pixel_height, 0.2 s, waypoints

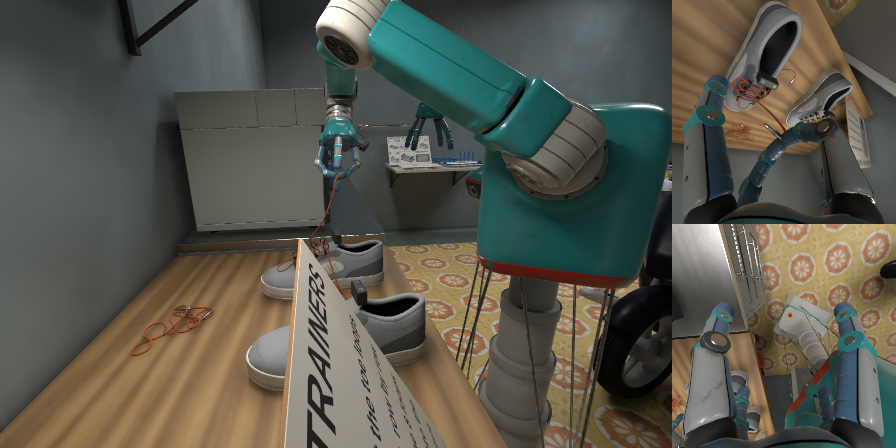R 273 79 1001, 0 100 1, 69 1 -73, 126, tips 0 -73 123, 73 0 123, 0 72 123, -72 0 123. L -1 120 699, -7 88 -48, 100 7 -1, 0, tips 0 6 111, 77 0 121, 0 -7 111, -77 0 121. Base. Camera 364, -1 30 95, 100 3 0

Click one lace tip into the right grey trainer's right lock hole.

R427144284499500500500t500500500i500500500m500501500r500500500 L340180238466554524500t500484484i498500500m500525473r501500500 B500500499
